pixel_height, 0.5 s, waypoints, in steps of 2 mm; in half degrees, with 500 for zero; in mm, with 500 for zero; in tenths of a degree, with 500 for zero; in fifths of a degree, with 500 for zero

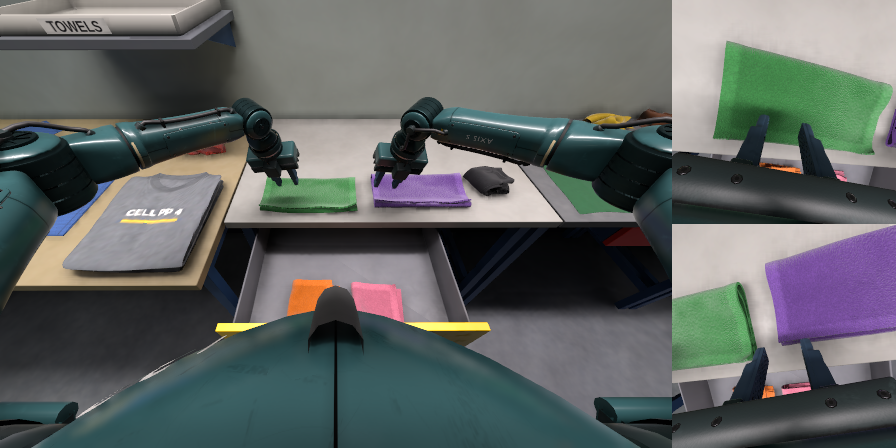R 132 415 492, -13 95 27, 99 13 4, 39. L -133 423 511, 14 95 27, 99 -14 -3, 36. Base. Head 0 50. Camera 1309, 0 77 64, 100 0 0

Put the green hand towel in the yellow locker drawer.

R385182447 L286180443500501500500 B502563501
